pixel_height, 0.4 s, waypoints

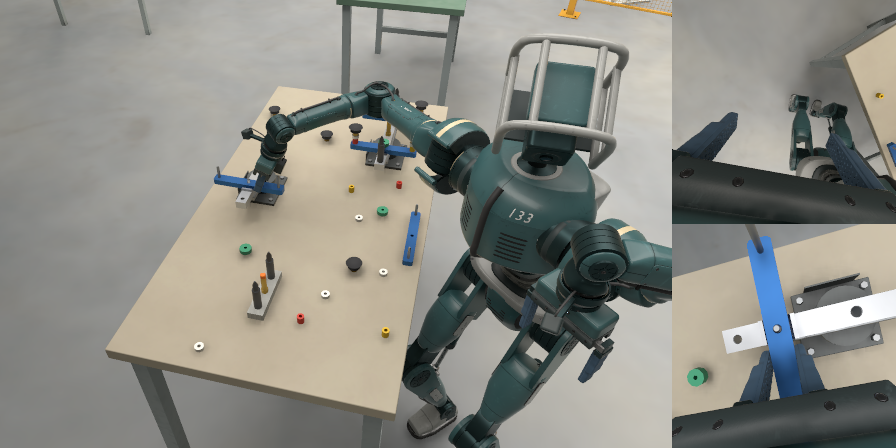R -211 965 1237, -34 94 9, 24 0 97, 28. L 350 721 513, 0 100 0, -53 0 85, 110. Base. Camera 1065, 0 67 74, 100 -1 0

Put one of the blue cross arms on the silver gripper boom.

R259184098500499500530 L554345344 B500500500
